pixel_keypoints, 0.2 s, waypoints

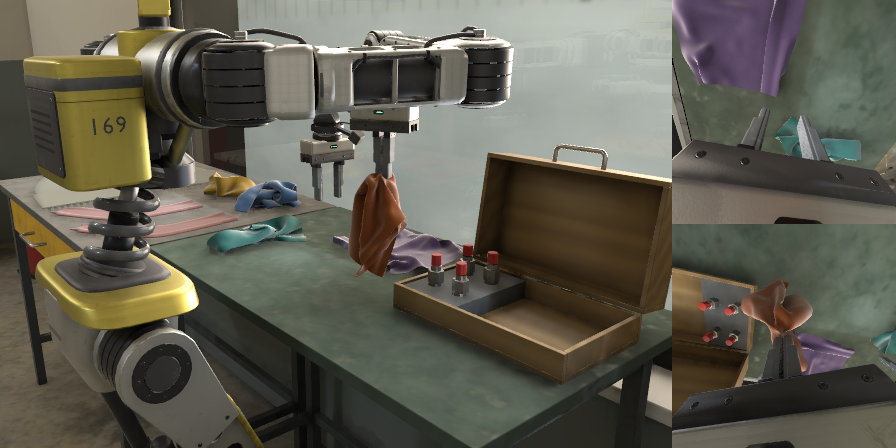R 84 -93 1132, 1 96 28, -88 -12 45, 2. L -17 -67 1406, 1 96 28, -83 17 -54, 40. Base. Camera 1207, -1 -96 -28

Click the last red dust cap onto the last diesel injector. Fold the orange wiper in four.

R547318501551421501542420499 L491372500479456499504450501 B500500500
